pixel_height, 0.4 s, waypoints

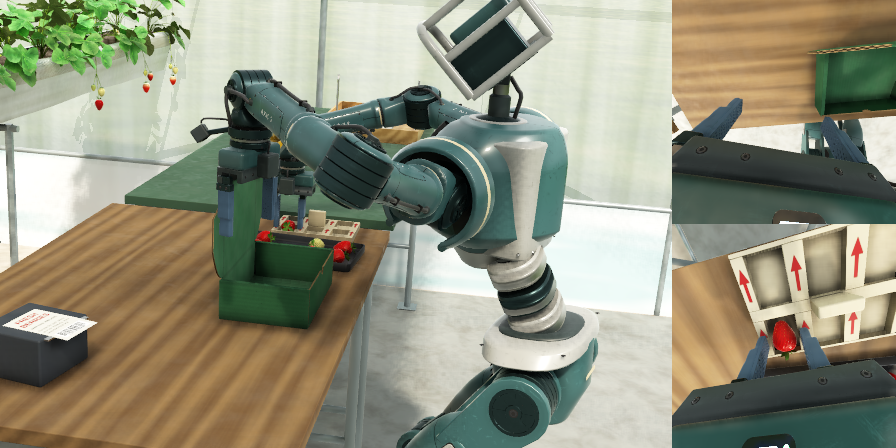R -76 615 2092, 0 100 0, 99 0 -16, 44. L -118 426 1453, 0 100 0, 48 0 88, 110. Base. Camera 643, 2 28 96, 100 -5 0

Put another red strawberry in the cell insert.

R286213051499472497500 L247219216 B500500500
